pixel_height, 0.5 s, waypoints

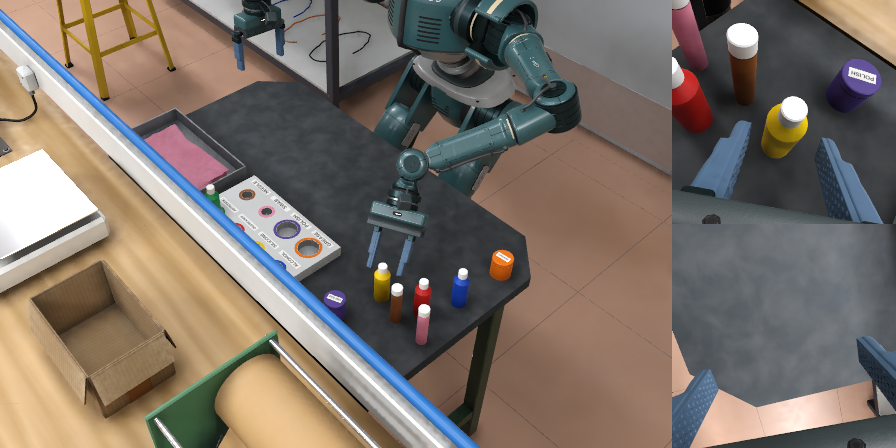R -201 1047 1641, 0 99 -12, -75 -8 -65, 110. L 85 1140 1024, -26 71 -65, -93 0 37, 52. Base. Camera 1212, -1 71 71, 100 1 0

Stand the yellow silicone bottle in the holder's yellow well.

L381282047500500500500 B500500500
